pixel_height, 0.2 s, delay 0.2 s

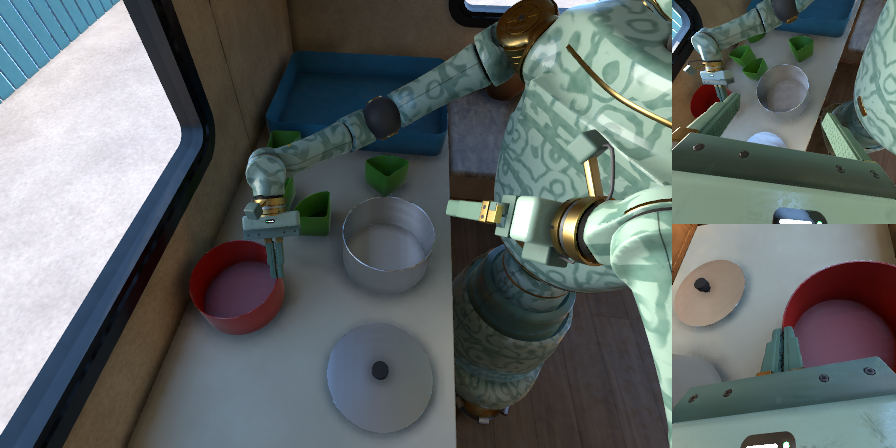R -144 661 373, 7 67 -74, -100 0 -8, 3. L 200 401 307, -32 67 67, 92 38 7, 110. Base. Camera 756, -3 80 60, 100 3 0

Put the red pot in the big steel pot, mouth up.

R276269100500500500497 L491215355 B500500500
